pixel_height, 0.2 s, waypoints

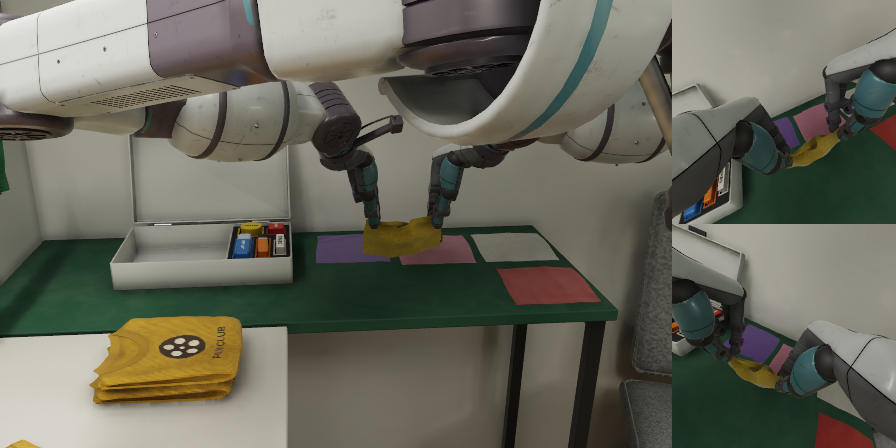R 178 389 1106, -25 97 2, -14 -6 99, 0, tips 21 46 155, 25 65 155, 9 55 85. L 63 388 1100, 25 97 6, -1 6 -100, 0, tips 21 -47 154, 25 -66 155, 9 -54 85. Base. Camera 519, 0 35 94, 100 1 0

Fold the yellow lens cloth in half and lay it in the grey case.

R414204143504500498500t501510497i501492498m500500500 L351205144504500502500t501494498i501507498m500500500 B500500500
